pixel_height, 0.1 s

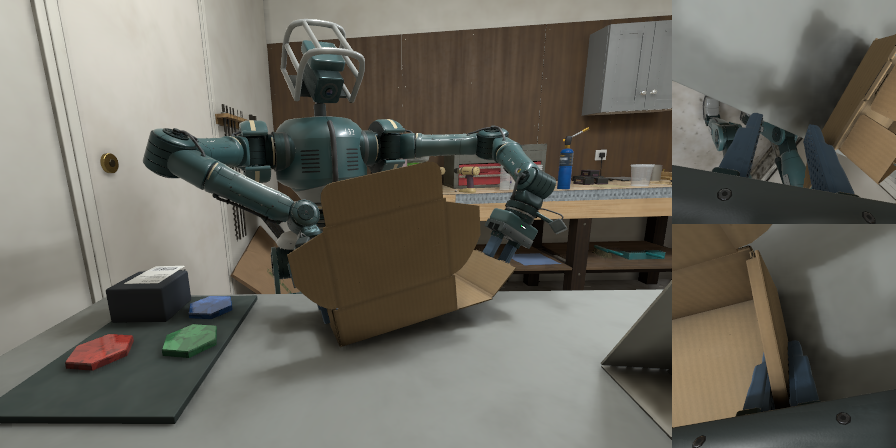R -23 304 593, 25 87 -43, -96 17 -22, 10. L 345 260 719, -49 87 -13, -79 -50 -35, 40. Base. Camera 331, -1 20 98, 100 4 0

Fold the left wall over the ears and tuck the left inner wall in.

R333319016498500513490 L482270065497505501512 B500500500
